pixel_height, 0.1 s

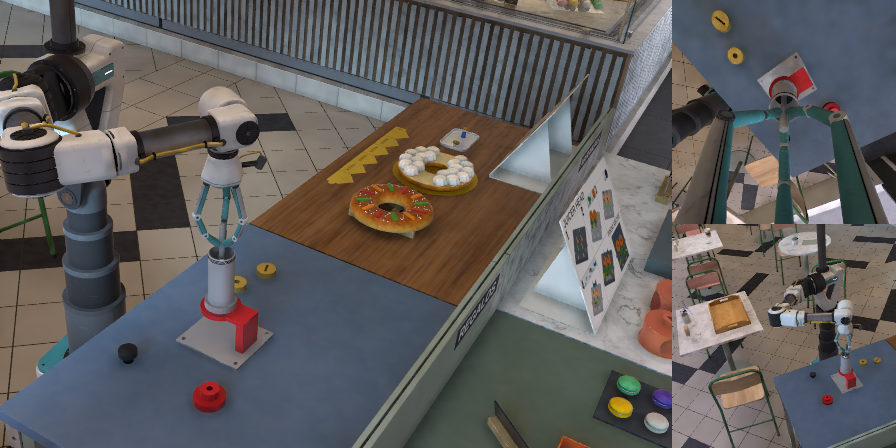R -153 916 1373, 0 100 0, -5 0 -100, 5, tips 0 -9 198, 8 4 198, -7 5 198. Base. Camera 1170, 5 53 85, 100 -9 0

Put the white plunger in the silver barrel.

R221240255500500500495t500499500i500500501m500500501 B500500500
